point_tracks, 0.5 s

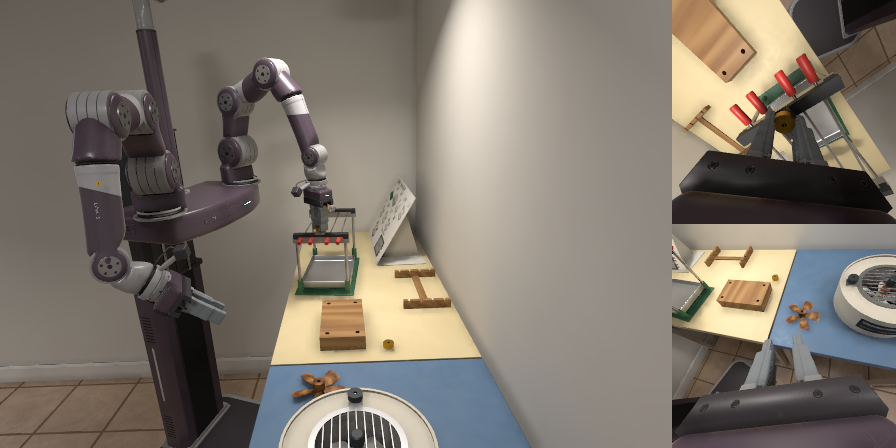R -248 184 833, 75 50 44, 35 26 -90, 26. L -50 6 1280, 7 95 31, -61 -20 76, 27. Base. Camera 631, -5 -95 -30
0: (161.9, 286.8, 0.780)
1: (215.1, 306.4, 0.853)
2: (216.9, 316.6, 0.812)
10: (316.3, 188.3, 1.243)
11: (315.1, 223.3, 1.298)
12: (323.7, 226.4, 1.262)
base: (0.000, 0.000, 0.000)

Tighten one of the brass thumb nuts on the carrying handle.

0: (161.7, 286.8, 0.780)
1: (214.9, 306.3, 0.854)
2: (216.7, 316.6, 0.812)
10: (316.1, 188.4, 1.243)
11: (320.4, 223.9, 1.289)
12: (317.5, 225.9, 1.272)
